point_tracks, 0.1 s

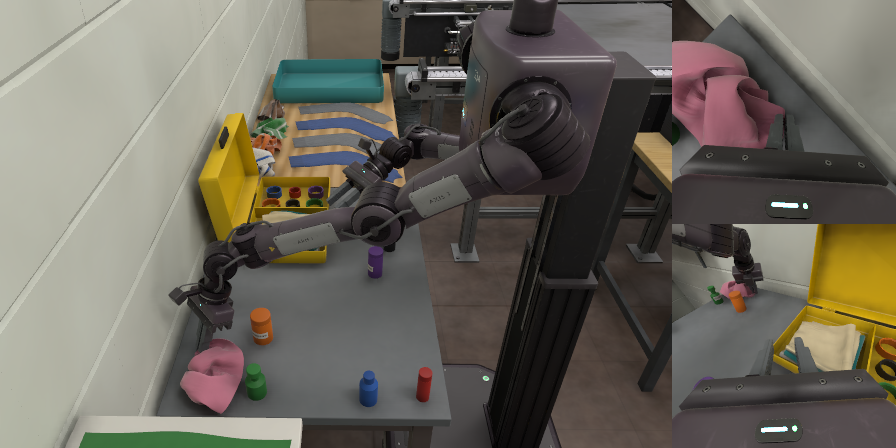R -1 -52 1372, -75 64 -15, -55 -48 68, 30. L -289 261 1164, -26 89 36, -63 -44 64, 3. Base. Camera 905, -2 -81 -59
0: (369.6, 173.1, 1.390)
1: (340.1, 207.3, 1.355)
2: (329.4, 198.3, 1.389)
10: (211.5, 296.7, 1.120)
11: (198.9, 340.4, 1.171)
12: (204.1, 346.8, 1.156)
base: (0.000, 0.000, 0.000)

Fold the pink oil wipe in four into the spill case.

0: (369.4, 173.2, 1.390)
1: (339.9, 207.4, 1.355)
2: (329.2, 198.4, 1.389)
10: (211.8, 297.1, 1.121)
11: (199.7, 341.2, 1.171)
12: (204.2, 346.7, 1.158)
